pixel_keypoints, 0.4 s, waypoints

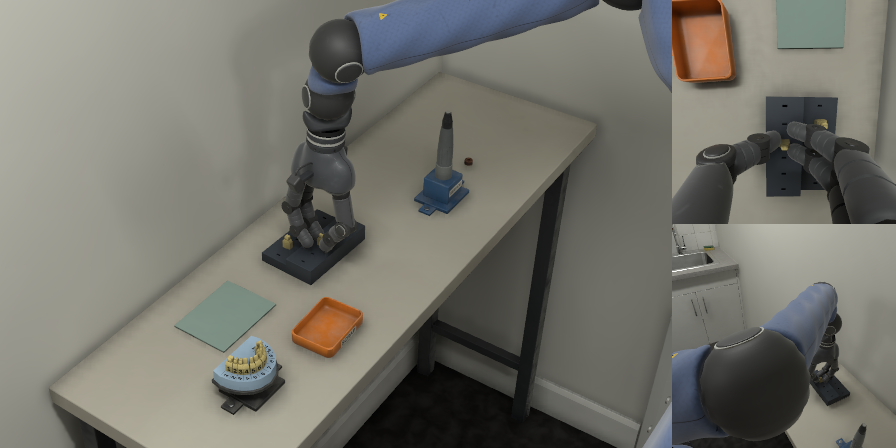R -27 21 1713, -6 81 58, -77 -41 49, 7, tips 0 -15 177, 15 13 177, -15 16 178. Base. Camera 1126, 0 -79 -62

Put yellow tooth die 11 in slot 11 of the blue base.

R487424499487519501478512498t500502499i500500500m500495498 B500500500
